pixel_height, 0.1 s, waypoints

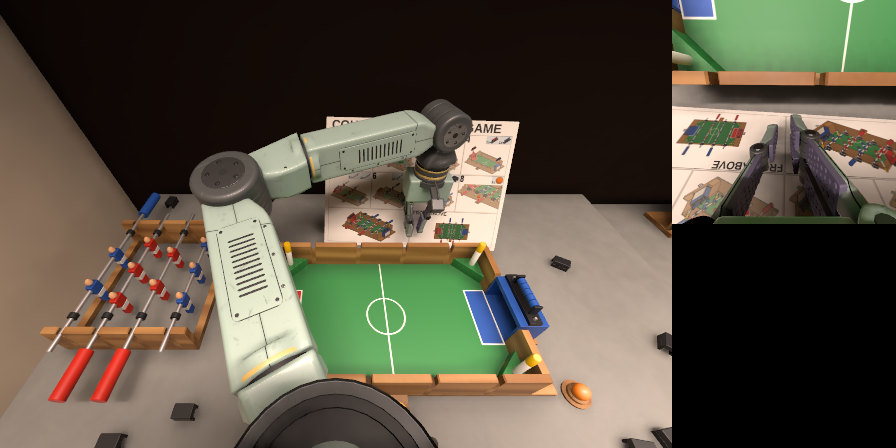R 184 473 451, 0 100 -1, -100 0 0, 15. Base. Head 0 46. Camera 548, 0 72 69, 100 0 0

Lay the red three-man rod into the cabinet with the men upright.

R412219074500499500500 B500501500 E502497
